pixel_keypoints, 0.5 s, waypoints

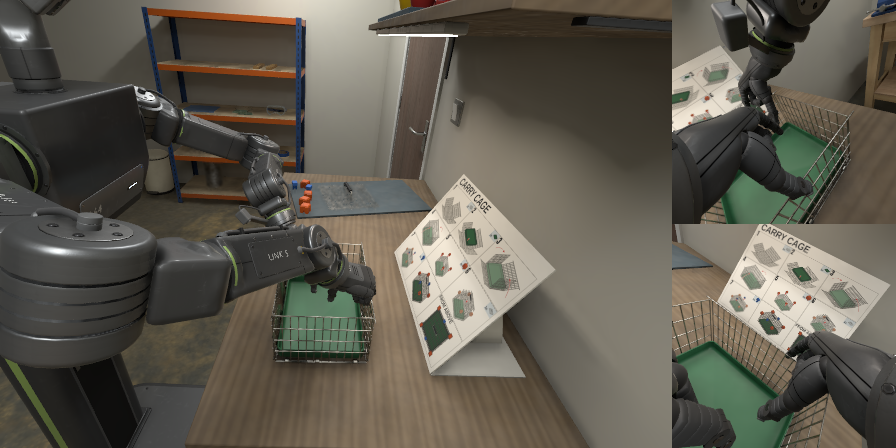R 32 140 666, -8 67 74, 98 -10 19, 50, tips 13 -3 105, 12 83 105, 5 36 62, -8 34 55, -18 33 50. L -82 119 680, -12 97 19, -93 -18 33, 50, tips 16 3 104, 13 -81 105, 5 -36 63, -8 -34 55, -18 -33 50. Base. Camera 1409, 6 -87 -49

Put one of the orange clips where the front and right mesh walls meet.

R532517420506583431539575431i501498501m500500499r500500500l500500500 L461454483442538482470548485t497499500i500500500m500500501r500500501l500500500 B500500500
